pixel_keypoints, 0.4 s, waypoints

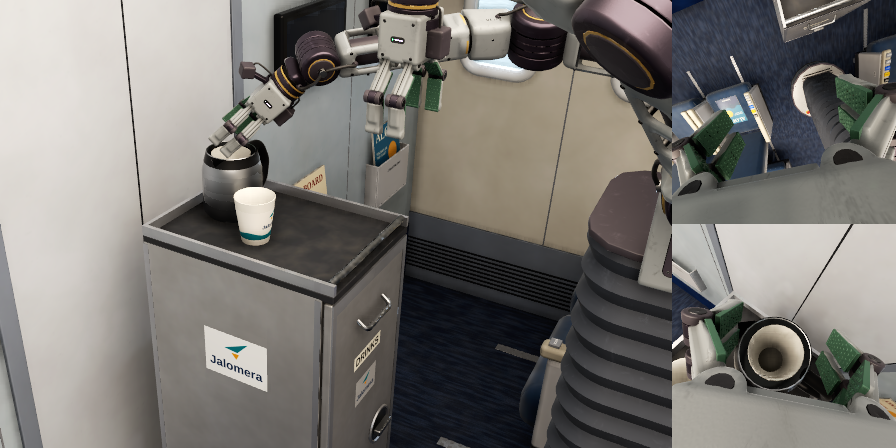R -205 -168 1472, -75 55 37, 11 -45 88, 96. L 92 -138 1046, -3 88 47, 48 -40 78, 112. Camera 1710, 3 -88 -47

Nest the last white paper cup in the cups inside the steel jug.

R454316459396390466417356467 L574212500586325500546368500
